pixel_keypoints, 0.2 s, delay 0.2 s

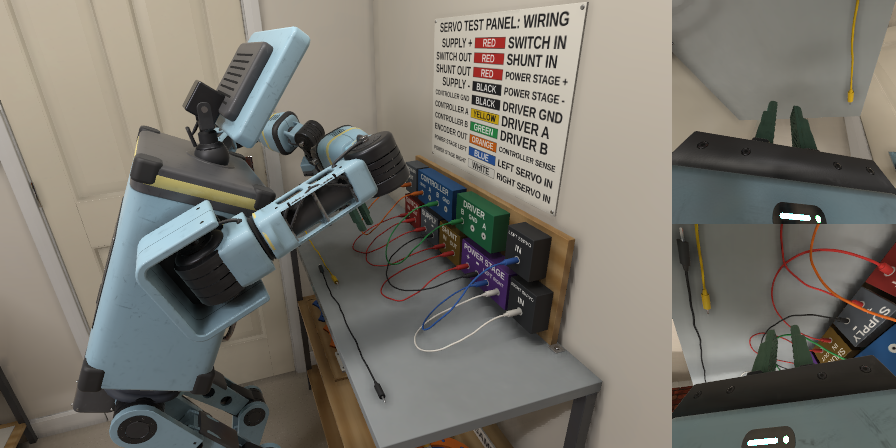R 77 -1 1109, 45 84 31, 62 -54 57, 20. L -25 -121 1385, 25 68 69, -95 5 30, 20. Base. Camera 594, -7 -91 -41

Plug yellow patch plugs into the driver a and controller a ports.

R492467516498536494512529487 L464422541463462538474460549 B500500500
